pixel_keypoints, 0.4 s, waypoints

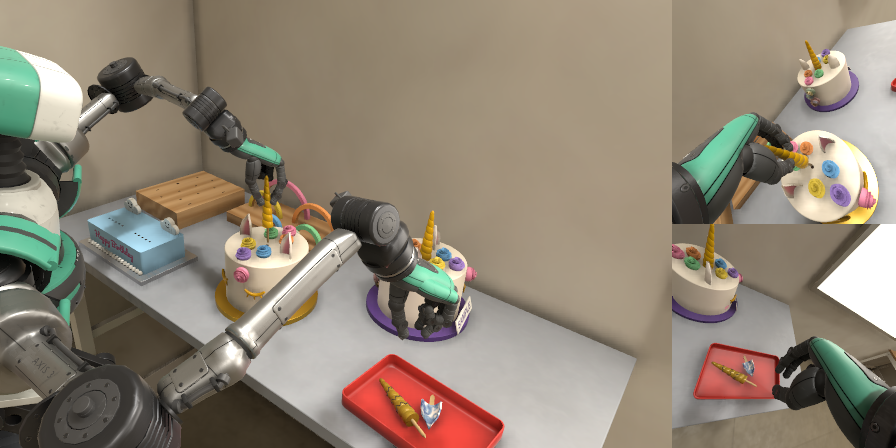R 111 147 738, -6 89 46, 92 -13 38, 16, tips 15 31 125, 24 62 125, 6 62 126, -10 40 66, -21 39 60. L -143 -52 1065, -2 89 46, -87 21 -44, 9, tips 15 -35 124, 24 -58 125, 6 -60 125, -10 -42 58, -21 -41 52. Base. Camera 1553, 6 -89 -46

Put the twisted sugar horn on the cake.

R588544501566655502586648499t500500500i500499500m500499500r500501499l500501499 L428395509426479512435476508t501493498i499503499m500503500r500500501l501500501 B501500500
